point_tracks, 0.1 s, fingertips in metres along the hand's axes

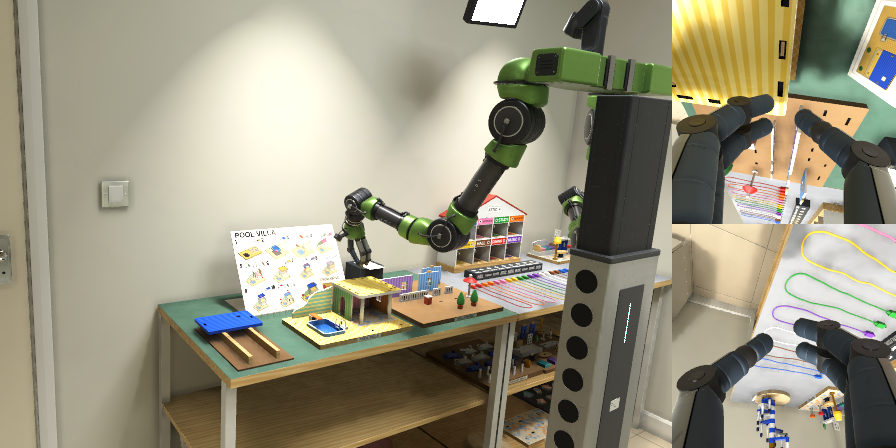R 985 109 2230, 11 88 47, -87 -15 47, 18, tips 0 -18 145, 12 17 147, -12 17 147. L 86 132 1988, 22 95 21, -53 -7 84, 18, tips 0 18 146, 12 -17 146, -12 -17 147. Base. Camera 680, 5 -98 -19
0: (587.6, 223.8, 2.174)
1: (589.7, 251.3, 2.221)
2: (579.3, 249.7, 2.239)
3 thumb: (0.000, -0.018, 0.145)
4 index: (0.012, 0.017, 0.147)
5 middle: (-0.012, 0.017, 0.147)
10: (352.4, 228.1, 1.963)
11: (356.5, 259.9, 2.004)
12: (362.6, 261.2, 1.972)
13 thumb: (0.000, 0.018, 0.146)
14 index: (0.012, -0.017, 0.146)
15 middle: (-0.012, -0.017, 0.147)
base: (0.000, 0.000, 0.000)

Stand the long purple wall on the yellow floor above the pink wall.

0: (587.5, 223.8, 2.174)
1: (589.6, 251.3, 2.221)
2: (579.3, 249.7, 2.239)
4 index: (0.012, 0.016, 0.146)
5 middle: (-0.012, 0.017, 0.146)
10: (352.3, 228.1, 1.963)
11: (356.4, 259.9, 2.004)
12: (362.5, 261.2, 1.972)
14 index: (0.012, -0.017, 0.147)
base: (0.006, -0.047, 0.000)
